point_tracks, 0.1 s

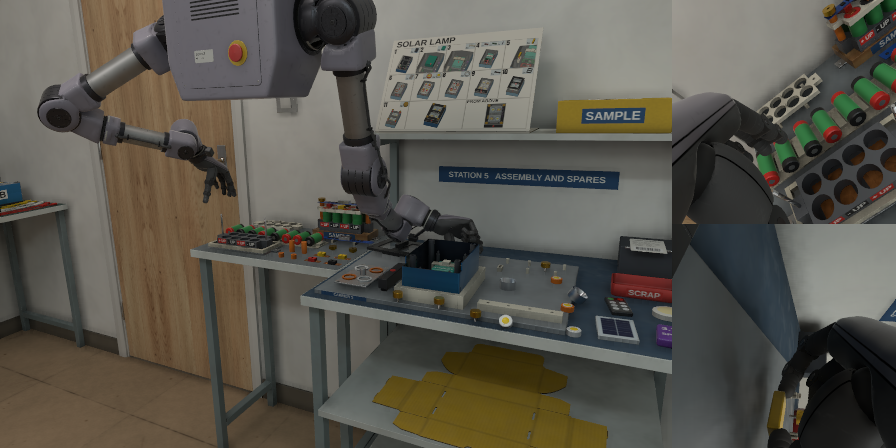R 381 87 1393, 42 75 -51, 89 -25 37, 13, tips 15 26 108, 22 64 110, 5 44 67, -11 40 59, -27 38 54. L -364 -87 1575, 3 97 23, -48 22 -85, 96, tips 15 12 123, 26 -105 124, 5 -106 125, -16 -106 122, -40 -102 103. Base. Camera 451, -3 -97 -23
0: (450.1, 222.2, 1.455)
1: (468.8, 256.4, 1.387)
2: (478.4, 253.1, 1.399)
3: (0.015, 0.026, 0.108)
4: (0.022, 0.064, 0.110)
5: (0.005, 0.044, 0.067)
6: (-0.011, 0.040, 0.059)
7: (-0.027, 0.038, 0.054)
10: (214.7, 156.3, 1.547)
11: (204.9, 198.4, 1.526)
12: (230.3, 191.9, 1.624)
13: (0.015, 0.012, 0.123)
14: (0.026, -0.105, 0.124)
15: (0.005, -0.106, 0.125)
16: (-0.016, -0.106, 0.122)
17: (-0.040, -0.102, 0.103)
base: (0.000, 0.000, 0.000)

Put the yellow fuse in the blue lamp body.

0: (454.1, 215.3, 1.429)
1: (473.2, 252.3, 1.378)
2: (478.8, 250.4, 1.386)
3: (0.016, 0.030, 0.107)
4: (0.022, 0.058, 0.108)
5: (0.005, 0.044, 0.065)
6: (-0.011, 0.041, 0.057)
7: (-0.027, 0.039, 0.052)
10: (214.6, 156.5, 1.546)
11: (204.9, 198.5, 1.525)
12: (230.3, 192.1, 1.624)
